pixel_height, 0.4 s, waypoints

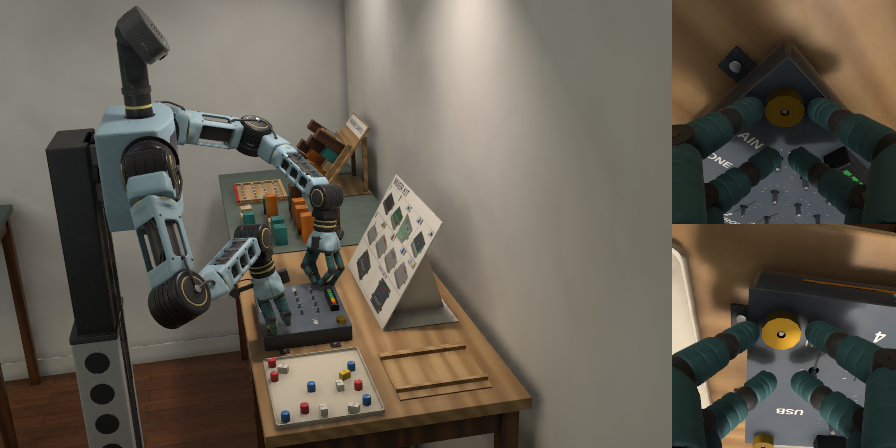R -173 841 1668, 18 98 7, -33 0 95, 28, tips 19 -23 131, 19 21 131, -19 12 128, -19 -13 128. L -76 842 1900, -11 98 -17, 85 0 -53, 27, tips 18 22 131, 19 -21 131, -19 -10 127, -19 11 128. Base. Camera 902, -2 34 94, 100 4 0

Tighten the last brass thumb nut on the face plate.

R273318064500400499502t500500500i500502500m500509502r500490503 L326278063500400499501t500500501i500499500m500488503r500511503 B500501500
